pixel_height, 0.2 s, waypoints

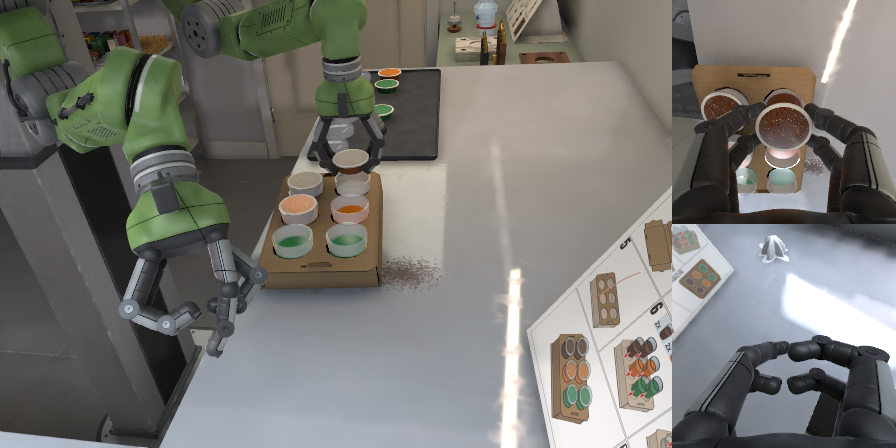R -148 365 358, 24 71 -66, -94 0 -34, 0, tips 0 0 147, 18 11 108, -18 11 108, -18 -11 108. L -17 448 837, 0 100 0, 100 0 -8, 40, tips 19 29 146, 18 -27 146, -18 -28 146, -18 28 146. Base. Camera 545, -5 56 82, 100 9 0

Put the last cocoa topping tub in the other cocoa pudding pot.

R211341180t500500500i500500500m500500500r500500500 L350164090500500500499t500499500i500500500m500501500r500499500 B500500500
